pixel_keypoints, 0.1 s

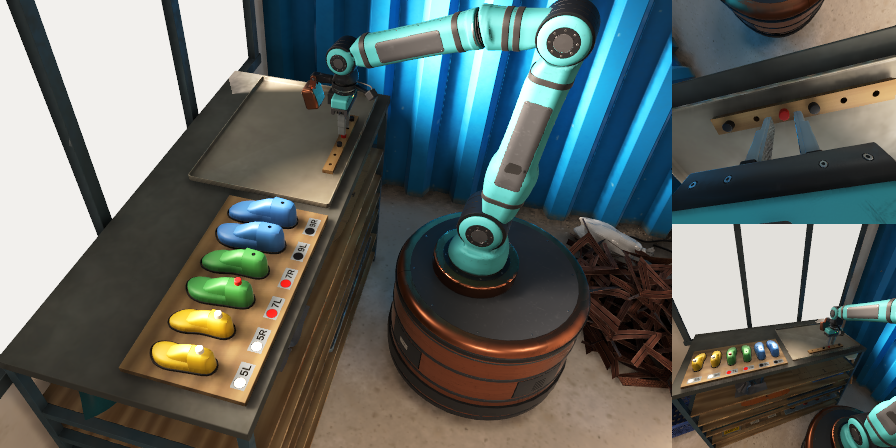R 23 -281 1689, -1 72 70, -28 67 -69, 28. Camera 1025, 1 -72 -70

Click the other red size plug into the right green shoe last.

R508302502
